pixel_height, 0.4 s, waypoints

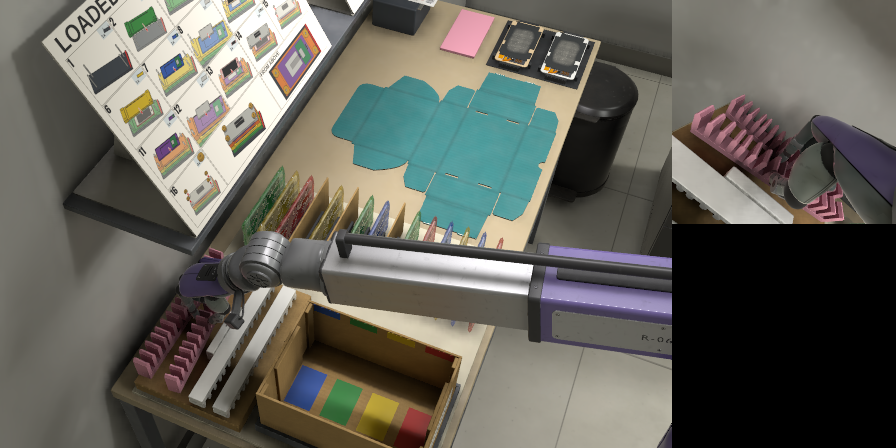R -227 1128 730, -6 100 3, -94 -7 34, 2, tips 15 30 121, 16 61 122, 7 33 80, -8 29 72, -16 30 62. Base. Camera 1205, 0 77 63, 100 0 0

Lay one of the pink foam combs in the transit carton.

R201309091500500500498t501509497i501491498m500499494r500498494l501501496
